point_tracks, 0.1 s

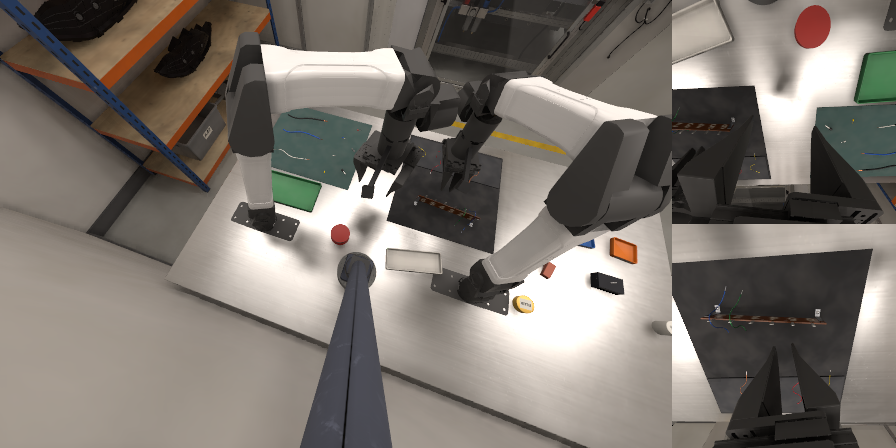R 306 -100 616, 0 45 89, -98 -17 8, 20. L 94 -95 553, 2 36 93, -83 -52 21, 75. Camera 617, 0 -36 -93
0: (469.7, 155.2, 0.509)
1: (453.6, 187.6, 0.614)
2: (438.7, 185.4, 0.618)
10: (382.0, 152.9, 0.441)
11: (356.9, 175.3, 0.563)
12: (390.2, 193.9, 0.543)

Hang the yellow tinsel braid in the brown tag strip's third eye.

0: (460.0, 145.5, 0.529)
1: (445.8, 177.9, 0.636)
2: (431.6, 175.3, 0.640)
10: (382.0, 152.9, 0.441)
11: (356.9, 175.3, 0.563)
12: (390.3, 193.8, 0.543)
